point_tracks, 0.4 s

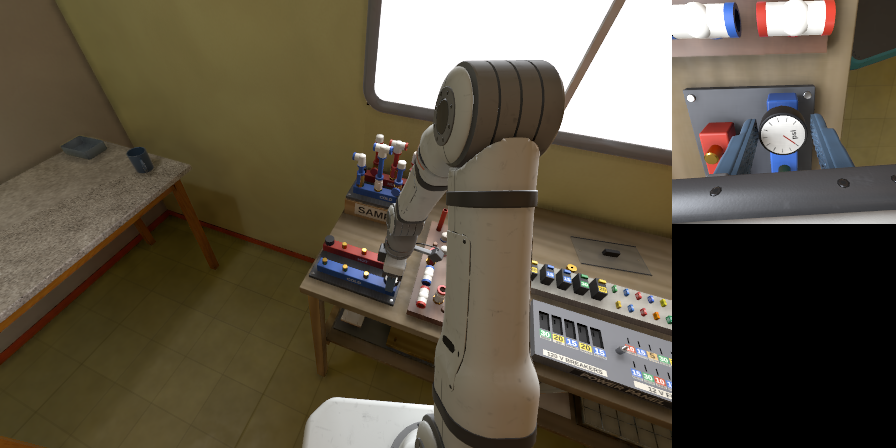R 150 147 824, 0 70 71, -32 67 -66, 49. Base. Camera 743, 0 -70 -72
0: (397.3, 249.0, 0.739)
1: (393.3, 267.8, 0.847)
2: (388.1, 288.2, 0.801)
base: (0.000, 0.000, 0.000)

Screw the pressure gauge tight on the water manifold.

0: (397.5, 248.9, 0.738)
1: (392.8, 270.2, 0.841)
2: (388.9, 285.3, 0.807)
